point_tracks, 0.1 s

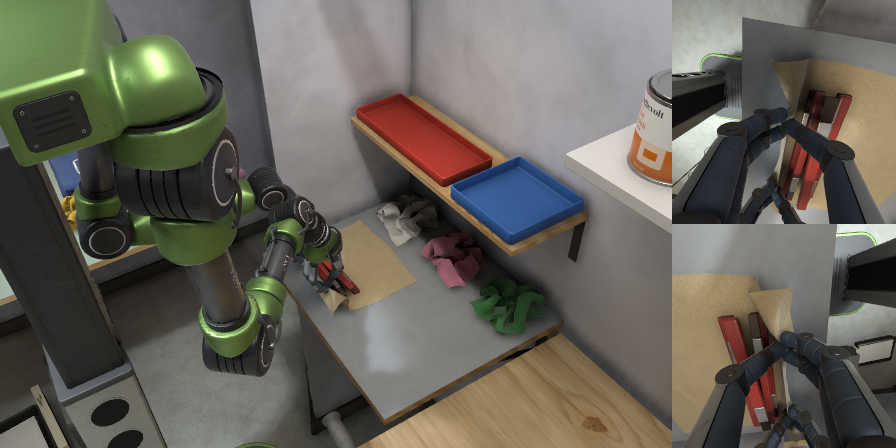R -27 139 1484, 2 79 62, -86 33 -39, 0, tips 0 -6 146, 12 5 147, -12 5 147. L -89 75 1568, 1 79 62, 84 -34 43, 0, tips 0 6 145, 12 -5 147, -12 -4 146. Base. Camera 1997, -7 -76 -64
0: (322.1, 243.3, 1.410)
1: (327.3, 281.6, 1.488)
2: (319.8, 284.7, 1.480)
3: (0.000, -0.006, 0.146)
4: (0.012, 0.005, 0.147)
5: (-0.012, 0.005, 0.147)
10: (296.4, 214.8, 1.494)
11: (302.1, 252.4, 1.572)
12: (295.0, 255.3, 1.564)
13: (0.000, 0.006, 0.145)
14: (0.012, -0.005, 0.147)
15: (-0.012, -0.004, 0.146)
base: (0.000, 0.000, 0.000)

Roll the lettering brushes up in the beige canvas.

0: (329.7, 238.8, 1.412)
1: (331.3, 278.6, 1.487)
2: (323.8, 281.3, 1.478)
3: (0.000, 0.012, 0.137)
4: (0.012, -0.009, 0.141)
5: (-0.012, -0.009, 0.141)
10: (303.2, 210.0, 1.498)
11: (305.6, 248.9, 1.574)
12: (298.6, 251.4, 1.564)
13: (0.000, -0.010, 0.137)
14: (0.012, 0.007, 0.141)
15: (-0.012, 0.007, 0.141)
